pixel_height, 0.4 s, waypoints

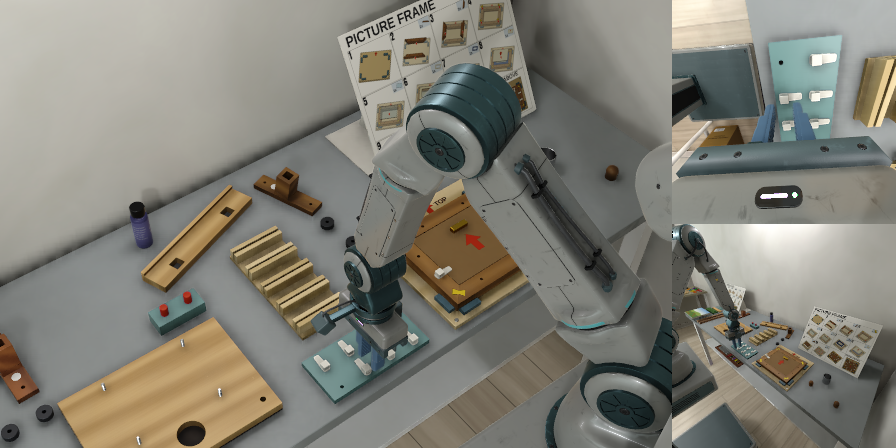R 55 1175 815, 0 100 0, -60 0 80, 23. Base. Camera 1224, 0 73 68, 100 0 0

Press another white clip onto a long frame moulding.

R366364027 B500500500
